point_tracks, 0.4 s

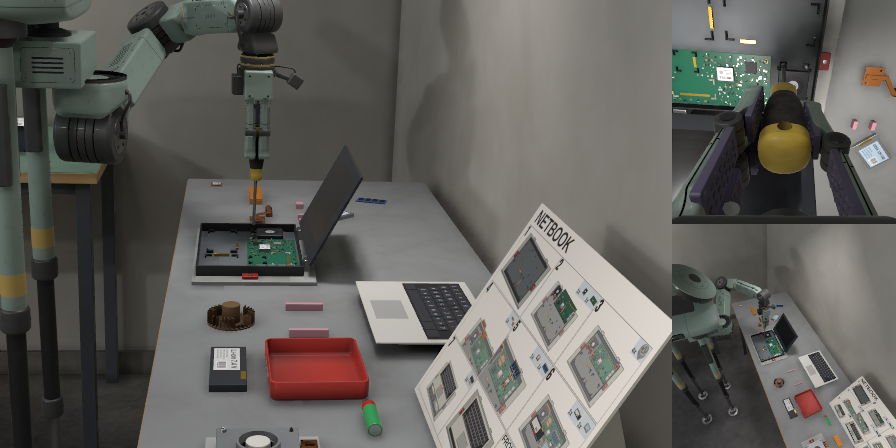R -151 -145 1931, -4 96 28, -16 -28 95, 31. Base. Camera 592, 4 -96 -28
0: (256.1, 82.1, 1.897)
1: (256.0, 148.6, 1.907)
2: (253.8, 143.0, 1.955)
base: (0.000, 0.000, 0.000)

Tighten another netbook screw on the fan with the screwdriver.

0: (255.8, 82.3, 1.900)
1: (263.4, 147.5, 1.922)
2: (245.8, 144.3, 1.943)
